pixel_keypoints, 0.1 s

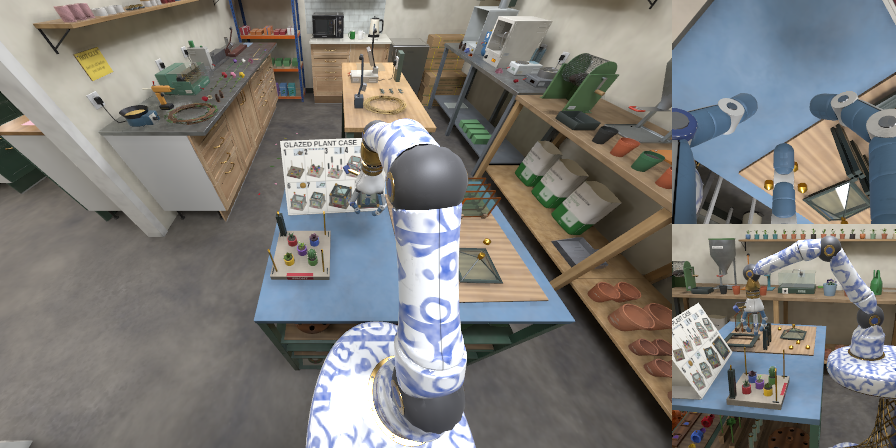R 104 -54 753, 0 67 74, 94 -26 23, 46, tips 0 -31 147, 27 15 146, -26 15 147. Base. Head 0 49. Camera 1605, 0 -66 -75

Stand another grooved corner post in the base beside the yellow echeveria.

R551432502538478507553473497t500500500i500500500m500500500 B500500500 E499500
